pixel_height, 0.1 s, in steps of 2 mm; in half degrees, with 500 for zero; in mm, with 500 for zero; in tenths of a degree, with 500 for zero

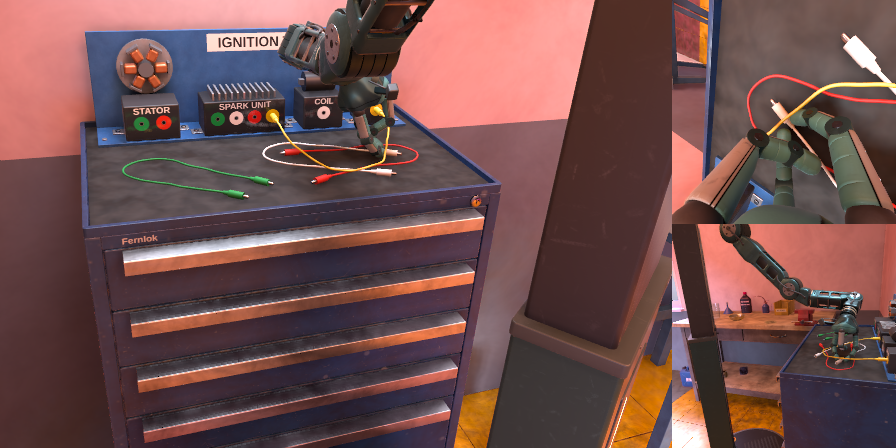R 112 439 1163, 42 91 5, -90 42 -9, 26, tips 0 30 107, 15 8 152, -15 9 152. Base. Camera 1418, 2 47 88, 100 -5 0

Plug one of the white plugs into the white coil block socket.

R383146488500500500486t500500500i488493495m512493495 B500500500
